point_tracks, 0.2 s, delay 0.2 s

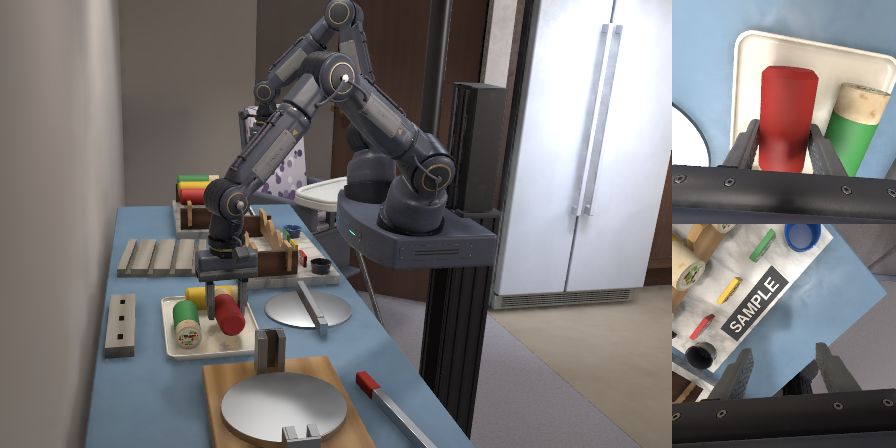R -217 -180 2010, -6 96 29, 45 -23 86, 65. L -212 168 1270, -5 96 29, -93 6 -36, 47. Base. Camera 590, 6 -96 -29
0: (265.3, 125.1, 1.975)
1: (256.5, 166.5, 1.973)
2: (271.6, 162.1, 2.046)
10: (225.6, 251.5, 1.235)
11: (207.7, 311.9, 1.257)
12: (242.2, 308.3, 1.282)
base: (0.000, 0.000, 0.000)

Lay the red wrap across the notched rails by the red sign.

0: (265.3, 125.1, 1.975)
1: (256.5, 166.4, 1.973)
2: (271.6, 162.1, 2.046)
10: (230.0, 211.5, 1.241)
11: (212.3, 270.4, 1.273)
12: (246.0, 271.3, 1.279)
